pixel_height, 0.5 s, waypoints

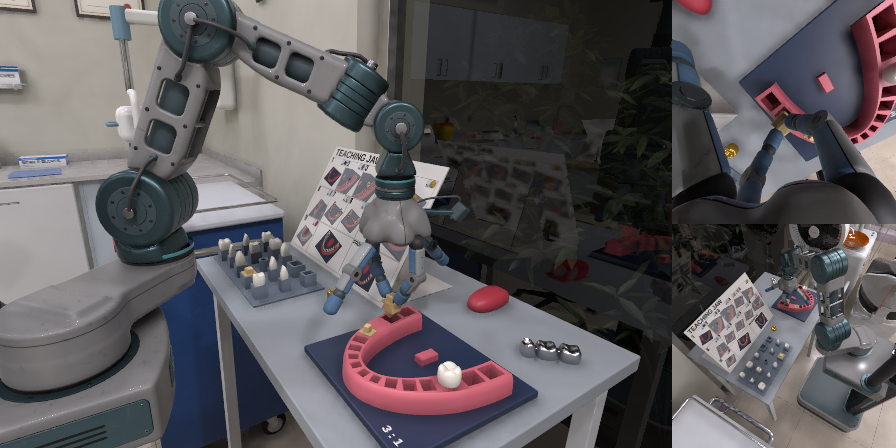R 93 296 589, 3 100 2, -78 4 -62, 160, tips 0 -126 136, 14 0 159, 0 126 136, -15 0 159. Base. Camera 383, 0 30 96, 100 0 0

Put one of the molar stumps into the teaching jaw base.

R391307056500500500500t500500500i489500495m500500500r511500495 B500500500
